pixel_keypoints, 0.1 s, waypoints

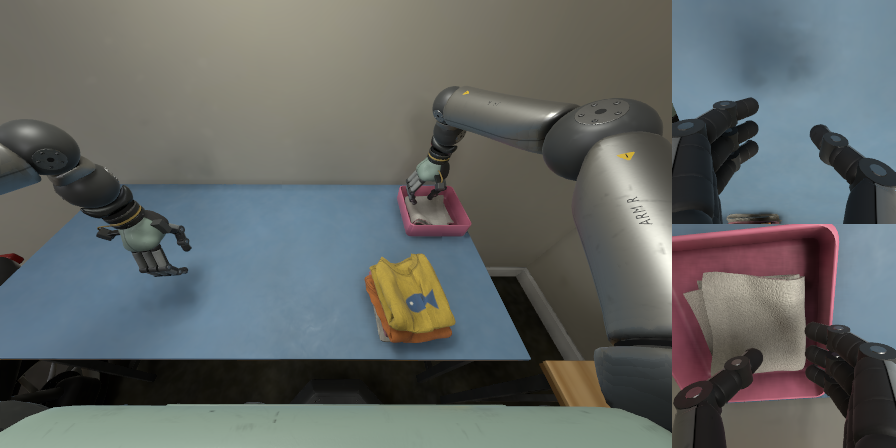R 290 -95 755, 0 62 78, -100 -1 0, 39, tips 0 -29 145, 23 28 146, 0 28 146, -23 28 147. L -391 84 559, 14 65 75, 0 -76 65, 48, tips 0 34 145, 23 -32 147, 0 -32 147, -23 -32 147. Base. Head 0 49. Camera 601, 0 -66 -75

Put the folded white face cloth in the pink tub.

R600405477598451478578451480t500495500i500505500m500505500r500505500 L306503498350530503336569495t500500500i500500500m500500500r500500500 B500501500 E501500
